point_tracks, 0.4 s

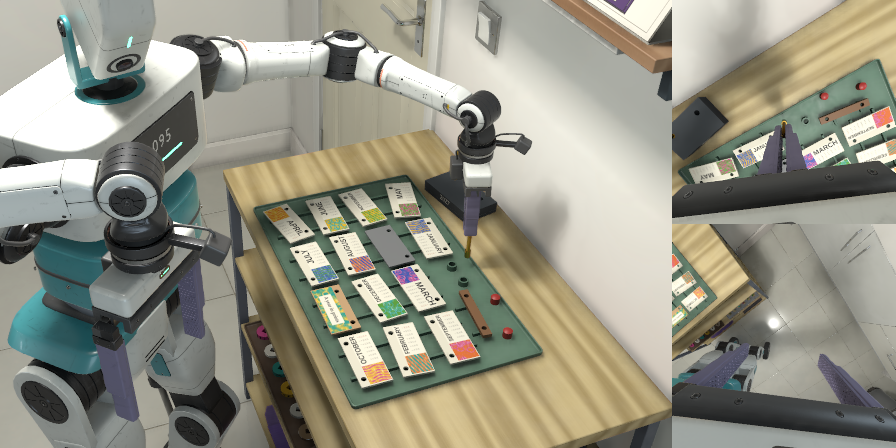R -200 163 1003, 0 79 61, -41 56 -72, 128. L 262 6 1700, 3 79 61, -1 61 -79, 7. Base. Camera 1149, 0 -79 -61
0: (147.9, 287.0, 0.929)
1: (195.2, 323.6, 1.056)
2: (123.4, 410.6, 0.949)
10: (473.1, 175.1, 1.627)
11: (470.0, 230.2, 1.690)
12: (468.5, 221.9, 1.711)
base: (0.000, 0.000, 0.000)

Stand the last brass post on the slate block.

0: (147.9, 286.8, 0.929)
1: (195.2, 323.5, 1.056)
2: (123.4, 410.4, 0.950)
10: (481.0, 141.3, 1.682)
11: (478.1, 194.6, 1.748)
12: (474.8, 188.8, 1.764)
